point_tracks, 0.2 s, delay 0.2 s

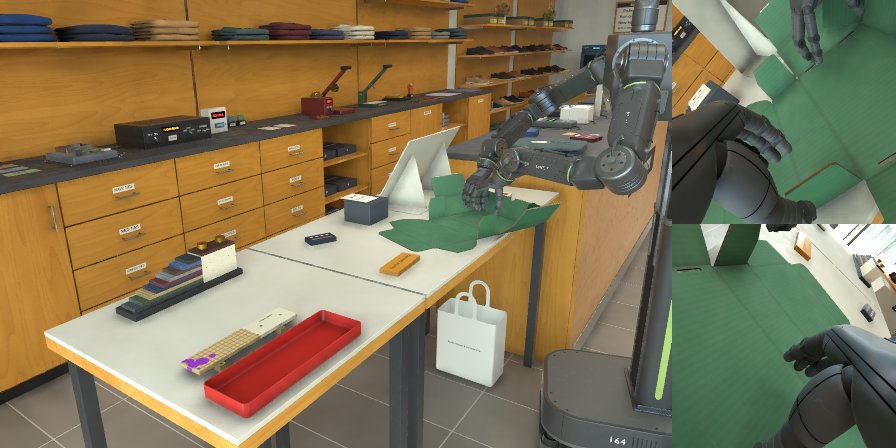R 500 -78 1884, 1 96 29, -73 20 -66, 81, tips 13 -11 103, 18 89 104, 3 89 105, -10 90 102, -23 87 86. L 471 -47 1656, 1 94 34, 53 29 -80, 44, tips 13 -11 104, 17 -67 105, 3 -68 105, -10 -68 102, -23 -70 92. Base. Camera 1372, -3 -95 -31
0: (480.1, 166.8, 1.850)
1: (485.8, 198.2, 1.917)
2: (469.8, 203.3, 1.851)
3: (0.013, -0.011, 0.103)
4: (0.018, 0.089, 0.104)
5: (0.003, 0.089, 0.105)
6: (-0.010, 0.090, 0.102)
7: (-0.023, 0.087, 0.086)
10: (491.4, 169.6, 1.615)
11: (496.0, 210.3, 1.631)
12: (480.2, 204.9, 1.682)
13: (0.013, -0.011, 0.104)
14: (0.017, -0.067, 0.105)
15: (0.003, -0.068, 0.105)
16: (-0.010, -0.068, 0.102)
17: (-0.023, -0.070, 0.092)
base: (0.000, 0.000, 0.000)

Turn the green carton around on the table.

0: (479.4, 181.1, 1.865)
1: (485.0, 211.7, 1.932)
2: (469.1, 217.3, 1.866)
6: (-0.010, 0.090, 0.103)
7: (-0.024, 0.087, 0.086)
10: (491.5, 169.8, 1.615)
11: (496.0, 210.5, 1.631)
12: (480.2, 205.0, 1.682)
14: (0.017, -0.068, 0.105)
15: (0.003, -0.067, 0.105)
